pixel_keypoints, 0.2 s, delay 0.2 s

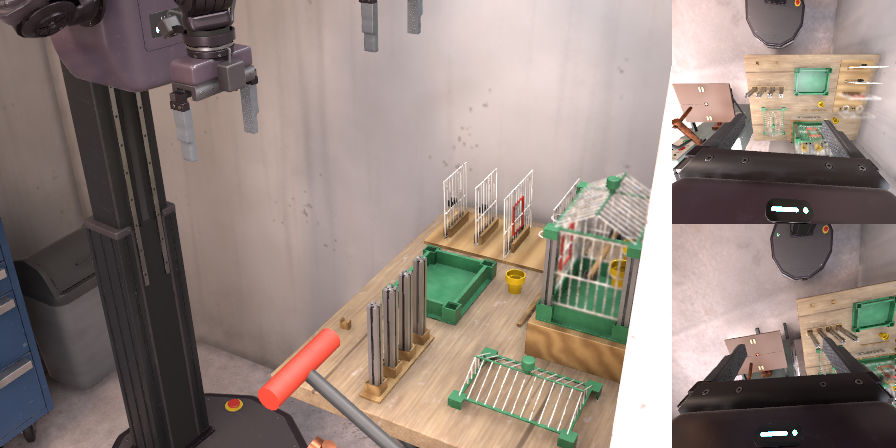R -161 -122 1076, 4 88 47, 61 -40 69, 110. L 90 -296 1195, 4 88 47, 61 -40 69, 110. Base. Camera 863, -4 -88 -47

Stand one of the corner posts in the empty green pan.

R374242503350390502416346502 L554116503577201502531229503 B528467453
